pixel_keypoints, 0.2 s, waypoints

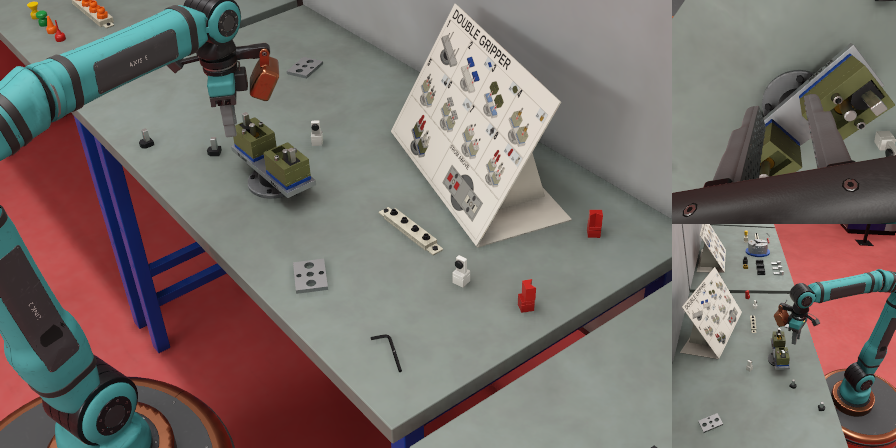R -202 -191 1842, 9 79 61, -7 -61 79, 33. Base. Camera 1119, -8 -78 -62

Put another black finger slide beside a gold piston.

R369261529386349530373334526 B500500500
